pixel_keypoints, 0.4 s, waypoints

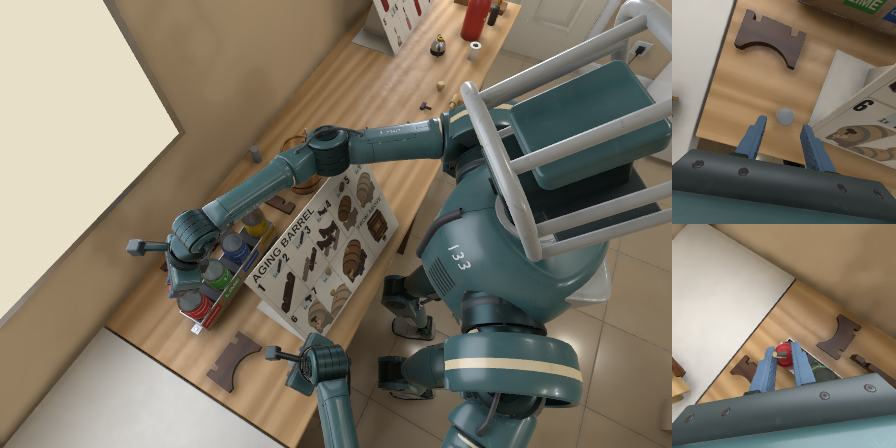R -343 132 787, -48 58 66, -35 -82 46, 21. L -83 308 829, -33 32 89, 42 -80 44, 48. Base. Camera 1766, -3 -48 -88

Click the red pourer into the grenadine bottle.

R346545489337596497335583485 L476706500468686498455725502 B500500500
